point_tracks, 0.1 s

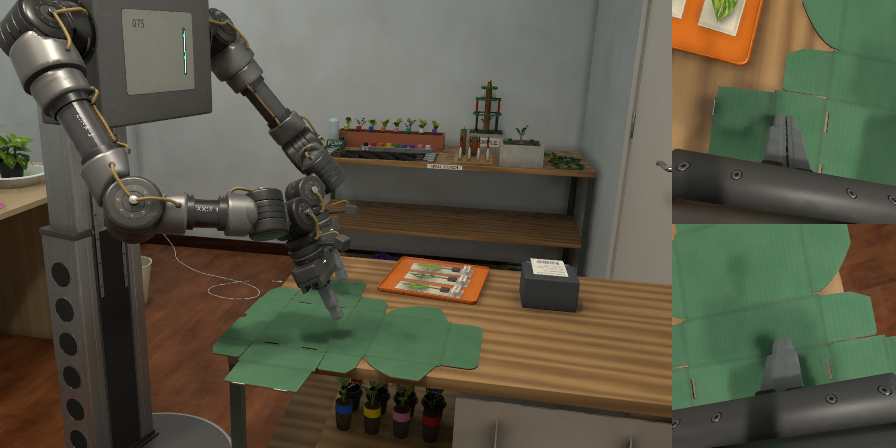R 1 177 1300, 42 90 15, -23 27 -94, 0. L 12 118 1526, 41 91 11, -33 26 -91, 0. Base. Camera 1350, 2 -96 -28
0: (309.9, 258.5, 1.282)
1: (336.6, 309.9, 1.310)
2: (334.3, 313.8, 1.291)
10: (319.4, 226.9, 1.513)
11: (338.9, 274.8, 1.517)
12: (341.7, 272.0, 1.535)
base: (0.000, 0.000, 0.000)

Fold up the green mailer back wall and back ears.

0: (314.9, 272.3, 1.278)
1: (342.5, 323.6, 1.303)
2: (339.9, 327.8, 1.284)
10: (337.2, 232.2, 1.520)
11: (357.4, 279.8, 1.522)
12: (360.2, 276.2, 1.545)
